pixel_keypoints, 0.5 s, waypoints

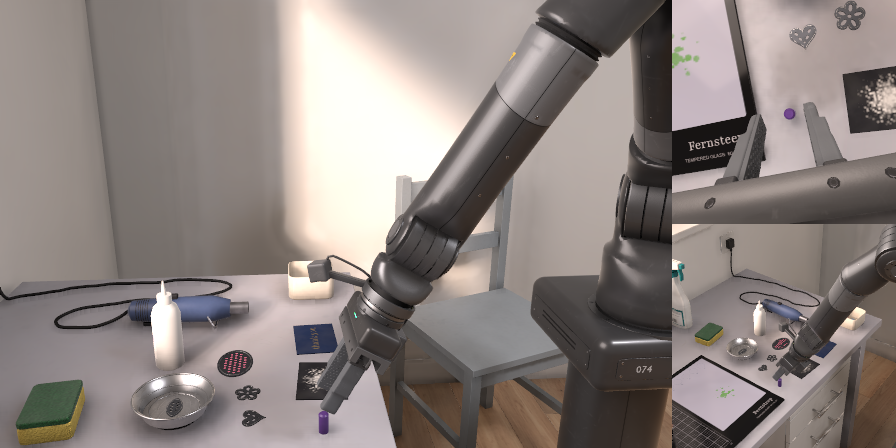R -8 213 746, -50 84 21, -11 -29 95, 40. Camera 1228, 0 -95 -30

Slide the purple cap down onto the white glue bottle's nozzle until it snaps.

R536674521490801529487768511
